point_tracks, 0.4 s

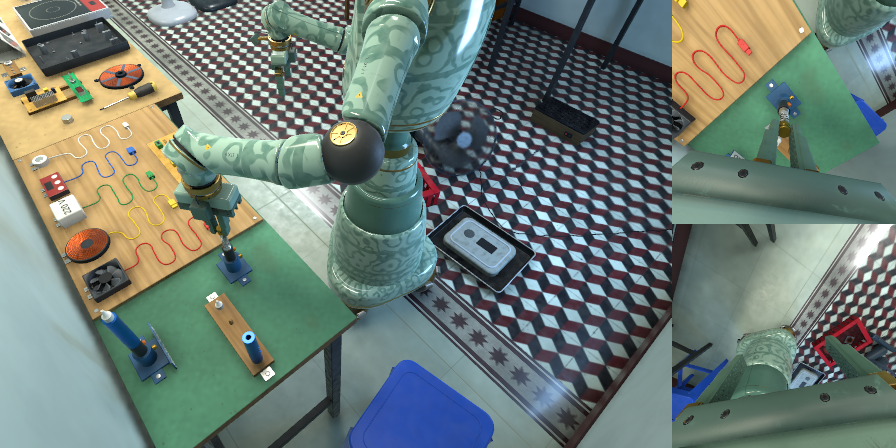R -169 -469 1343, 0 63 78, 8 -78 62, 110. L -244 9 853, 1 63 78, 98 16 -14, 16. Base. Camera 1625, 0 -63 -78
0: (279.8, 45.8, 1.249)
1: (280.5, 92.3, 1.302)
2: (286.8, 70.3, 1.384)
10: (204.3, 187.3, 0.760)
11: (227.0, 228.5, 0.851)
12: (211.0, 225.7, 0.856)
base: (0.000, 0.000, 0.000)

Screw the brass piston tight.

0: (279.8, 45.8, 1.250)
1: (280.5, 92.3, 1.303)
2: (286.8, 70.3, 1.384)
10: (204.2, 187.4, 0.760)
11: (220.2, 230.4, 0.848)
12: (217.7, 223.5, 0.860)
